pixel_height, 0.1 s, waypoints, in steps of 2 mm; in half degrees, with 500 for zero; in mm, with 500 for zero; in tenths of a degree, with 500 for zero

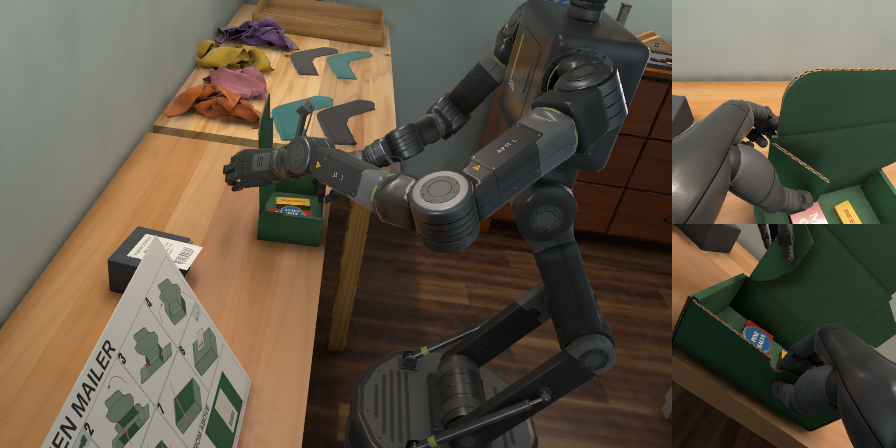R 73 729 1267, -32 95 -1, -95 -32 -5, 0, tips 15 42 123, 22 54 125, 3 54 125, -13 53 122, -29 55 110. L -82 636 1176, -1 71 71, 100 0 1, 70, tips 18 -2 125, 21 -87 125, 4 -88 125, -13 -87 122, -27 -87 110. Base. Camera 1580, 7 53 84, 99 -13 0

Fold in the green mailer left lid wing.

R324200421500501499500t505531484i498483492m501492497r501493497l502496499 L249171471500498500496t500495500i500500500m500500500r500500500l499497499 B500499500
